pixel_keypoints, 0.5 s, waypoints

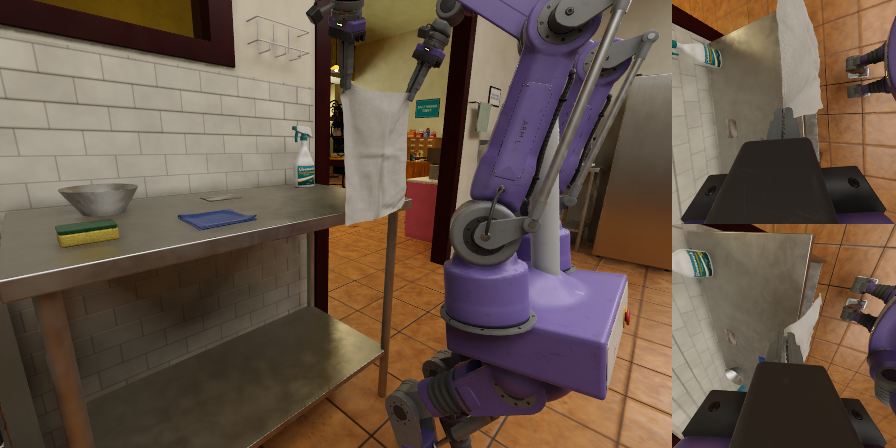R 221 -386 955, -38 83 40, 64 55 -54, 6. L 24 -342 769, 0 70 71, 64 55 -54, 2. Camera 1102, 2 -97 -25

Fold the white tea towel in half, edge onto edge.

R574299560557355548562358553 L494276577499350563495348558
